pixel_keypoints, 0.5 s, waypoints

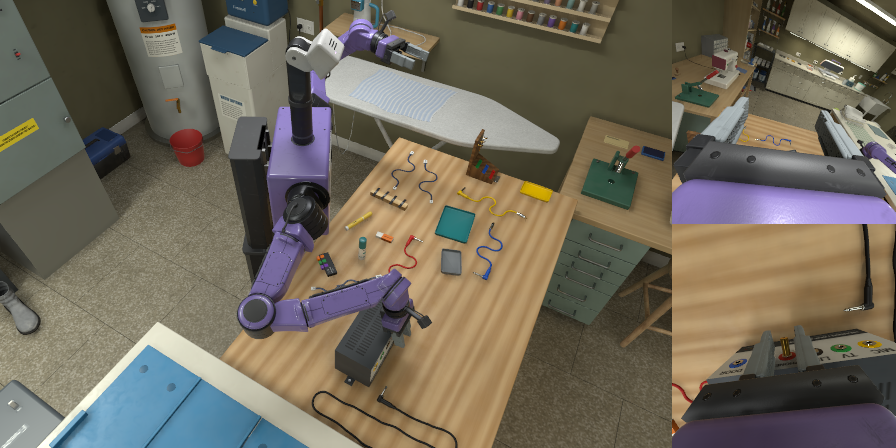R 184 312 1304, 21 74 64, -51 64 -58, 30. L 251 -505 1453, 82 49 -30, -54 48 -69, 94. Base. Camera 1267, 0 -67 -74

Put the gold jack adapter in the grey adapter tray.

R560627502567663496563672509 L547232501 B500500501
